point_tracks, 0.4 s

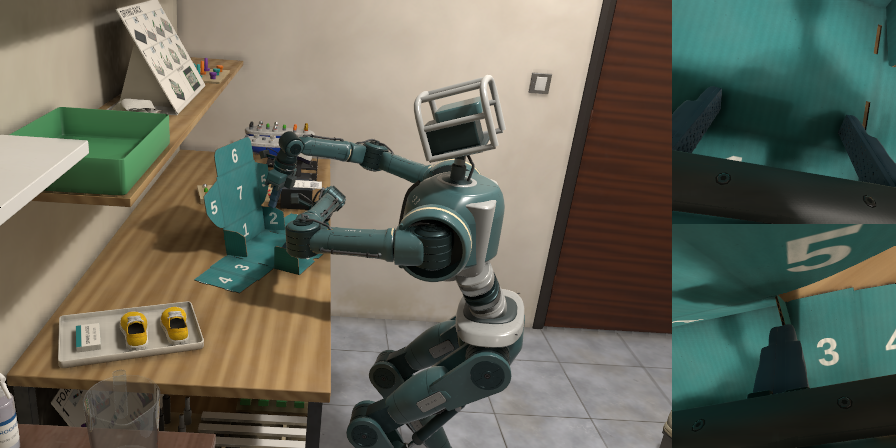R -199 -65 2043, -31 84 45, 38 -32 87, 0. L -134 59 1966, -60 63 50, 37 -33 87, 105. Base. Camera 1630, 7 -92 -38
0: (282.1, 168.8, 1.990)
1: (270.3, 203.2, 2.035)
2: (273.2, 201.4, 2.052)
10: (313.7, 217.5, 1.906)
11: (299.2, 235.5, 2.020)
12: (281.4, 250.2, 1.912)
base: (0.000, 0.000, 0.000)

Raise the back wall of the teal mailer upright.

0: (281.8, 172.6, 1.996)
1: (270.8, 207.3, 2.040)
2: (273.7, 205.3, 2.058)
10: (312.4, 220.0, 1.911)
11: (298.3, 238.3, 2.024)
12: (280.7, 253.1, 1.915)
